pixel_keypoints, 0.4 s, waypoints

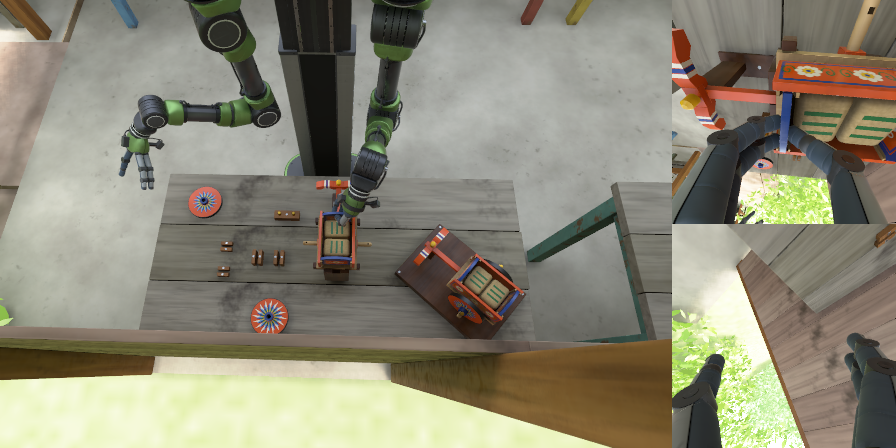R -648 -147 1240, -22 93 28, 81 34 -48, 126, tips 0 -75 146, 12 74 147, -12 74 147. L 7 -33 1204, -36 27 89, -7 95 -31, 3, tips 0 11 145, 12 -10 146, -12 -9 147. Base. Camera 1302, -2 -35 -94

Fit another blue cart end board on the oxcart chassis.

R302375499287421500312440500t500500500i500500500m500500500 L517463496502489495503475497t500503500i500497500m500497500 B500501500
